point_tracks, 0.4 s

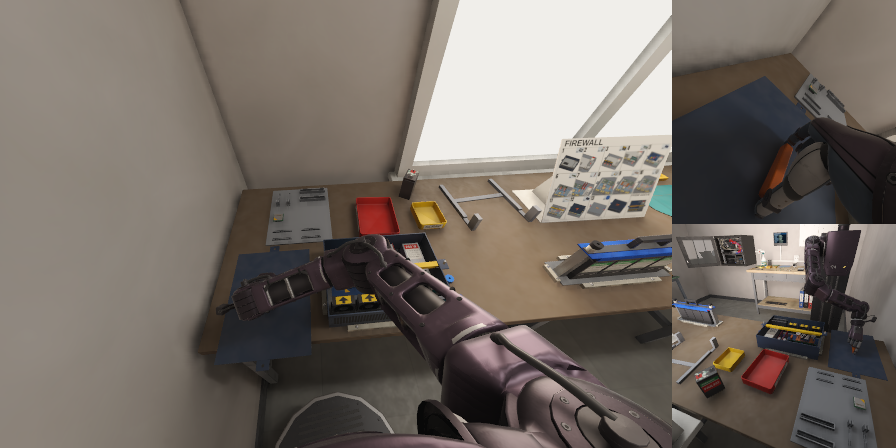R -198 207 676, 0 67 74, -10 -74 67, 50, tips 12 -4 105, 12 79 106, 5 38 53, -9 36 47, -18 35 43. Base. Head -12 48. Camera 658, 0 -67 -74
0: (256.9, 272.9, 0.587)
1: (266.1, 305.5, 0.653)
2: (268.4, 282.9, 0.700)
3: (0.012, -0.004, 0.105)
4: (0.012, 0.079, 0.106)
5: (0.005, 0.038, 0.053)
6: (-0.009, 0.036, 0.047)
7: (-0.018, 0.035, 0.043)
base: (0.000, 0.000, 0.000)
head: (-0.211, 0.837)

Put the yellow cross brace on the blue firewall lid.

0: (254.9, 269.0, 0.575)
1: (264.5, 303.3, 0.639)
2: (266.9, 279.4, 0.688)
3: (0.012, -0.006, 0.104)
4: (0.012, 0.085, 0.105)
5: (0.005, 0.037, 0.058)
6: (-0.008, 0.033, 0.050)
7: (-0.017, 0.032, 0.046)
